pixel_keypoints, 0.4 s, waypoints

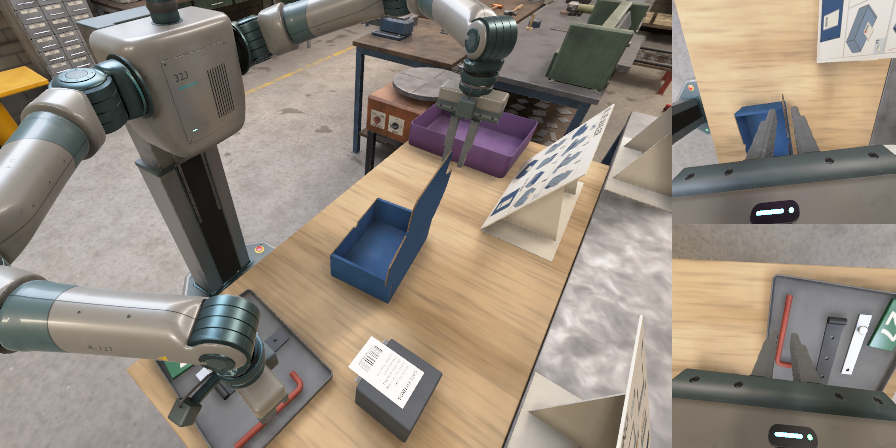R -125 314 580, 2 72 69, -71 -48 52, 22. L 278 -154 797, -1 71 71, 85 38 -37, 26. Base. Camera 694, -1 -71 -70

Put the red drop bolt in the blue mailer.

R424744581442795571429767569 L630330502 B500500500
